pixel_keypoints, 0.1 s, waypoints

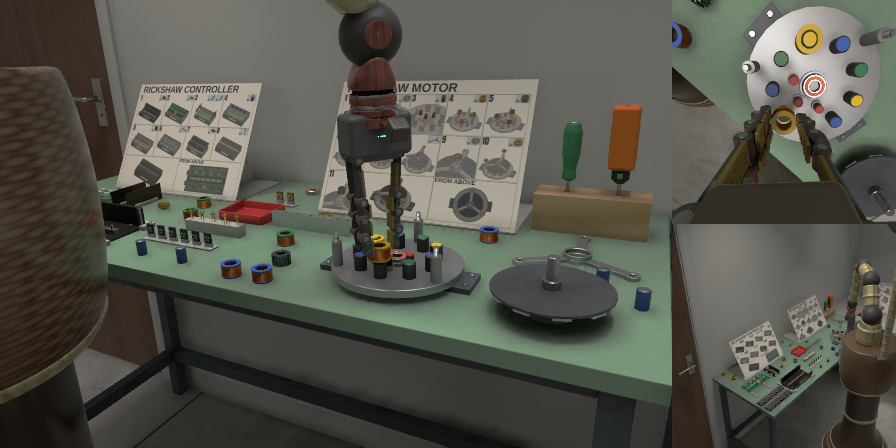R 62 19 796, 6 95 32, 93 -17 31, 32. Base. Camera 361, -5 -95 -32

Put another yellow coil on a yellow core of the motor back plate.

R539411505528535507555527504 B500500500
